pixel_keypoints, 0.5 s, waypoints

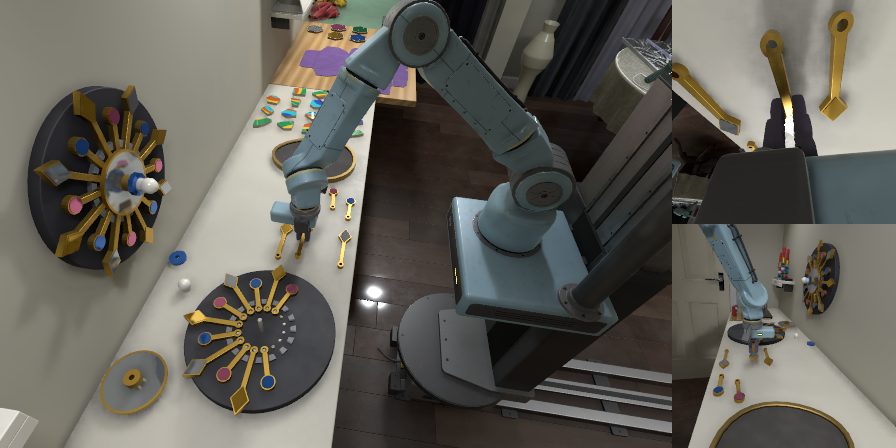R -76 29 895, -6 67 74, -98 -16 7, 9. Base. Camera 1514, 6 -68 -73

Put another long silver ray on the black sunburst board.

R467518355472576366465568374 B500500500
